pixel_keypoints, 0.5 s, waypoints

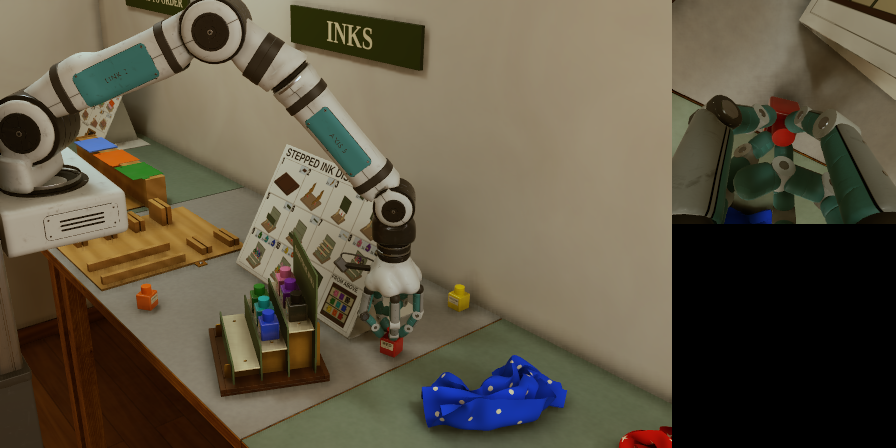R 104 191 1371, 2 91 42, 95 -15 27, 25, tips 0 -25 146, 15 -5 148, -12 -17 93, -9 13 148, -16 -5 147. Base. Camera 1617, 0 -92 -38

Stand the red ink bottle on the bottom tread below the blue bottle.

R557539489549629491563624488t500500500i489505494m500500500r505493496l505503497 B500500500
